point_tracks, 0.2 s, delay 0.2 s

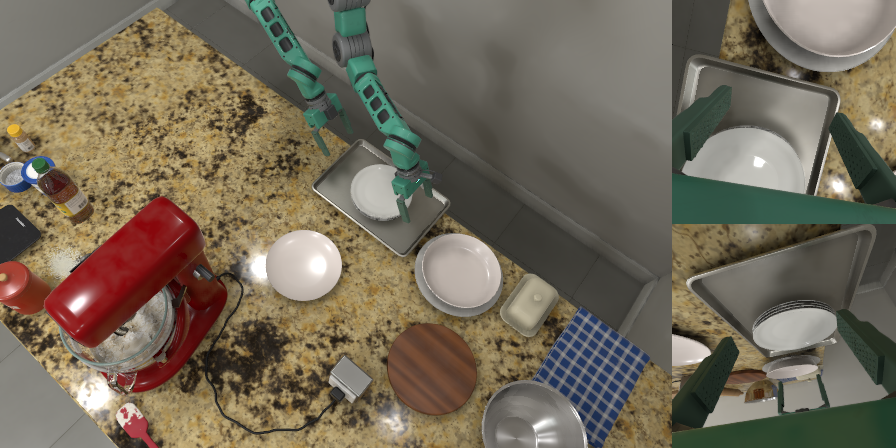R 6 -261 1594, 40 71 58, 64 -67 37, 104. L 242 -54 1504, 28 66 70, -65 67 -37, 104. Base. Camera 1439, 5 -45 -89
0: (321.0, 107.8, 1.524)
1: (324.0, 152.1, 1.571)
2: (349.3, 128.0, 1.617)
10: (409.4, 175.4, 1.420)
11: (404.1, 218.7, 1.480)
12: (428.7, 191.4, 1.527)
base: (0.000, 0.000, 0.000)

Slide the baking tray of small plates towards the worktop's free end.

0: (322.4, 112.5, 1.539)
1: (325.4, 156.2, 1.586)
2: (350.4, 132.3, 1.632)
10: (409.5, 175.4, 1.420)
11: (404.1, 218.7, 1.480)
12: (428.7, 191.4, 1.526)
